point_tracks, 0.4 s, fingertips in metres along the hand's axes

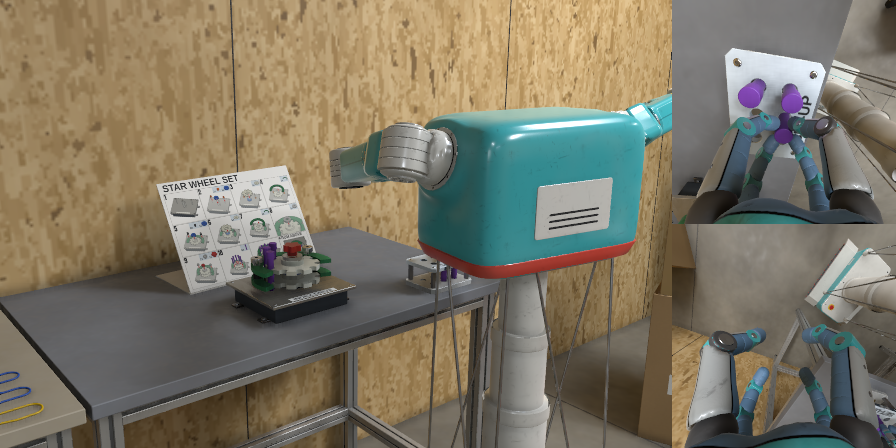R 633 -10 1957, 2 97 26, -96 8 -25, 56, tips 0 -35 123, 34 0 123, 0 35 123, -34 0 123. L 283 60 1883, 1 97 25, 100 -2 2, 18, tips 0 15 123, 15 0 123, 0 -16 123, -16 0 123. Base. Camera 1494, 0 -97 -25
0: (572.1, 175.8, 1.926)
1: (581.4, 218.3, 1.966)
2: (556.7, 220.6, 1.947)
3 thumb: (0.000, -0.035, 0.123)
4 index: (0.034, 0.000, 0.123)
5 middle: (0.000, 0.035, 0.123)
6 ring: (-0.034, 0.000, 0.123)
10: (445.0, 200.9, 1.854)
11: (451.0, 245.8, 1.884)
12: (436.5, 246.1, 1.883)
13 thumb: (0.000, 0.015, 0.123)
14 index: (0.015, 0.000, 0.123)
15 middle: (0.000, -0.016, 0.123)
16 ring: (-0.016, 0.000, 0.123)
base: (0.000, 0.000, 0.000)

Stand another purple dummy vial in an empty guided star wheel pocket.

4 index: (0.035, 0.000, 0.123)
5 middle: (0.000, 0.034, 0.123)
6 ring: (-0.034, 0.000, 0.124)
10: (445.0, 194.1, 1.850)
11: (447.6, 239.3, 1.880)
12: (439.9, 239.4, 1.879)
13 thumb: (0.000, -0.005, 0.109)
14 index: (-0.014, 0.000, 0.102)
15 middle: (0.000, 0.013, 0.102)
16 ring: (0.014, 0.000, 0.102)
